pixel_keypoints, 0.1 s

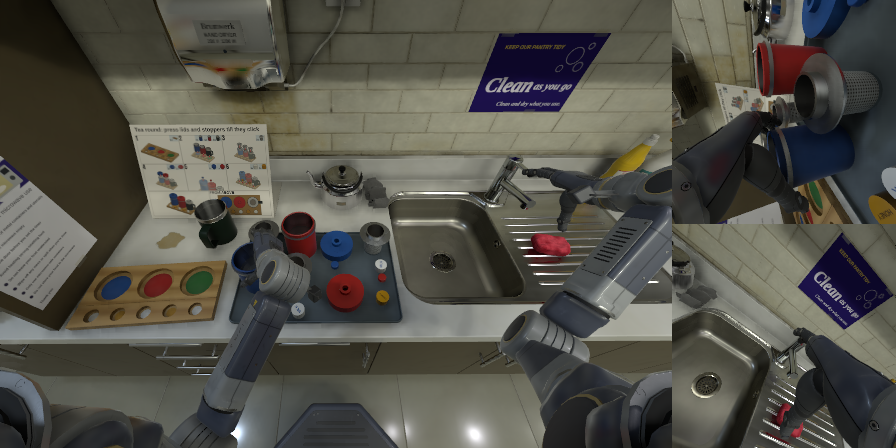R 483 -41 603, 0 49 87, -1 -87 49, 96, tips -12 -11 117, 26 138 102, 4 140 113, -16 134 108, -36 121 88. L -208 94 646, -72 35 60, -17 74 -65, 96, tips 15 18 120, 21 -112 120, 4 -113 122, -12 -113 118, -28 -108 100. Base. Head 0 49. Camera 651, 0 -66 -75

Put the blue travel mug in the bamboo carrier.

R743423500i500501499m499500500r500499500l500500500 L446533504409584504426527503t500500500i500500500m500501500r500500500l499498498 B500500500
